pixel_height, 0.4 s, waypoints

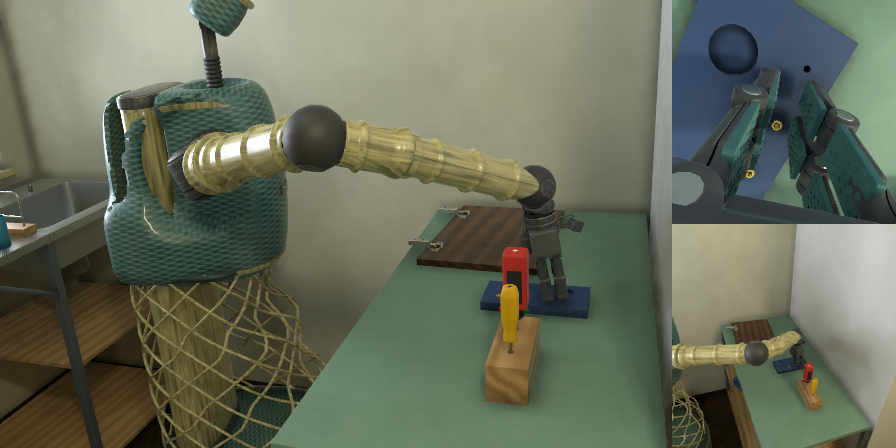R 400 652 1355, 17 98 -3, -16 0 -99, 19. Base. Camera 702, -3 32 95, 100 9 0

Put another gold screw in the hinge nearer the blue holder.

R552290045500500500500 B500500500
